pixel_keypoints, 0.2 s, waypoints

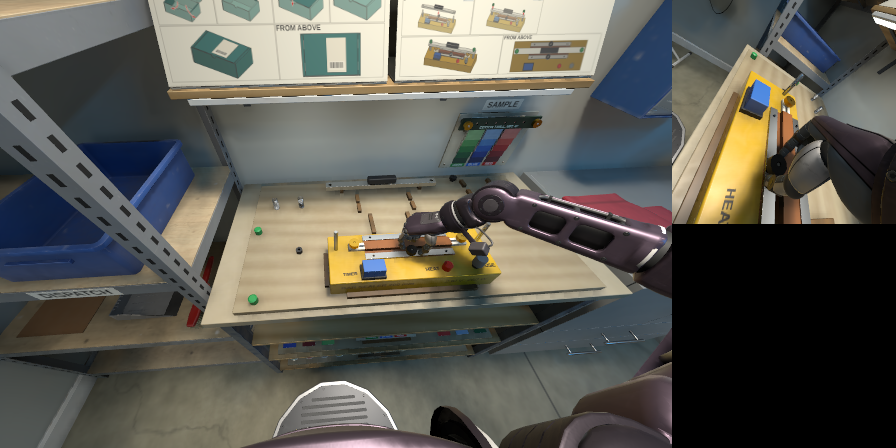R 180 58 535, 0 66 76, -93 -27 24, 18, tips 14 17 105, 12 58 106, 6 38 59, -8 35 52, -18 34 46. Base. Camera 543, 0 -66 -75

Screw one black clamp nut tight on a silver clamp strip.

R589483500584539498565530502t500500500i500502500m500500502r500498503l500500501
